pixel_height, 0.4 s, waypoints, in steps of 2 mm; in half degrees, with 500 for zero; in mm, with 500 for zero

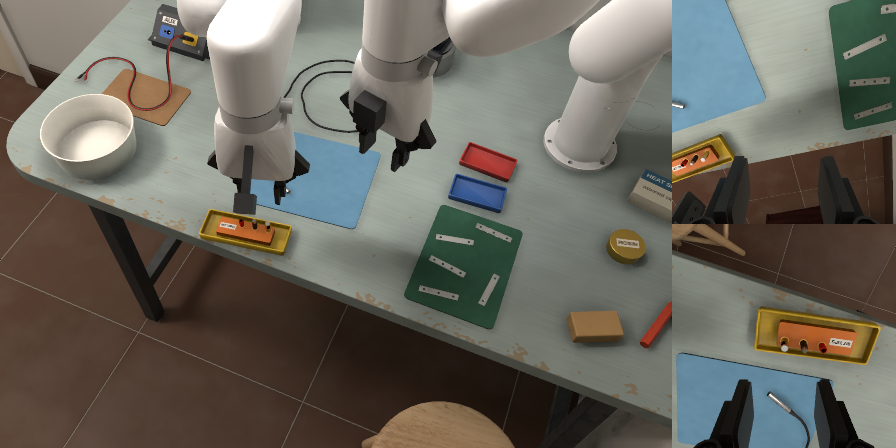R -96 739 567, 0 100 0, -100 0 8, 40. L 74 669 584, 0 100 0, 80 0 -60, 44. Camera 1679, 1 83 56, 100 -1 0

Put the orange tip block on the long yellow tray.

done
